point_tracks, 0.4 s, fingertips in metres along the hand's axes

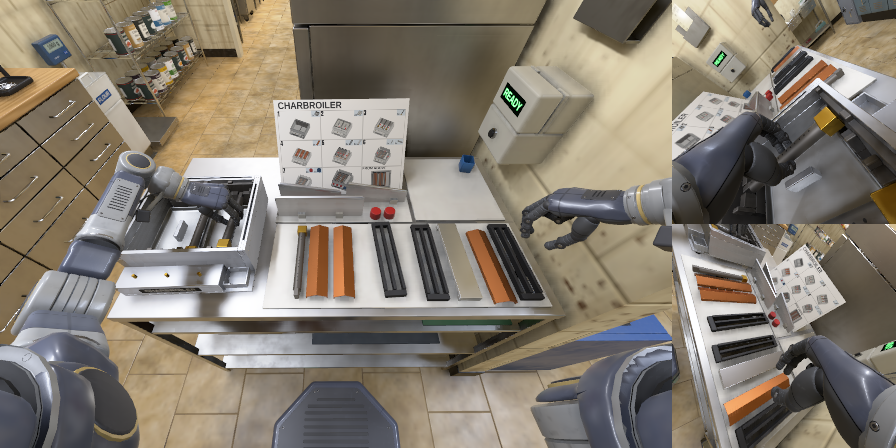R 401 26 499, 0 61 79, -64 -61 47, 26, tips 15 27 125, 24 68 126, 6 67 126, -10 40 66, -21 39 60. L -292 -9 708, 21 54 82, -98 14 15, 16, tips 15 -31 124, 23 -62 125, 6 -61 125, -10 -43 56, -22 -42 51. Base. Head 0 52. Camera 647, 0 -61 -79
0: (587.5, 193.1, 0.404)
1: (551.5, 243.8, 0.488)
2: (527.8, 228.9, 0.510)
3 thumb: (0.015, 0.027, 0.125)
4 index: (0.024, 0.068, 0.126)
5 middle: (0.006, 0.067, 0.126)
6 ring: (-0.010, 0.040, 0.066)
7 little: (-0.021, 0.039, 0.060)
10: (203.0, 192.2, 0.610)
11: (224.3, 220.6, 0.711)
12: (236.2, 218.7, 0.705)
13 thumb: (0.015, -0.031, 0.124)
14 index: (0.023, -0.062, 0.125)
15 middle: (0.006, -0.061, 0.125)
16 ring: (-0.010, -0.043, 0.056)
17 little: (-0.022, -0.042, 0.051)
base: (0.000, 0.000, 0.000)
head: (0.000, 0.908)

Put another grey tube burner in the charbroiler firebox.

0: (587.6, 193.1, 0.404)
1: (551.7, 243.9, 0.488)
2: (527.7, 228.9, 0.510)
3 thumb: (0.015, 0.026, 0.124)
4 index: (0.024, 0.067, 0.125)
6 ring: (-0.010, 0.040, 0.065)
10: (202.8, 193.5, 0.612)
11: (226.4, 221.3, 0.712)
12: (233.5, 220.1, 0.708)
13 thumb: (0.016, -0.052, 0.117)
14 index: (0.023, -0.053, 0.123)
15 middle: (0.005, -0.052, 0.121)
16 ring: (-0.010, -0.044, 0.056)
17 little: (-0.021, -0.041, 0.052)
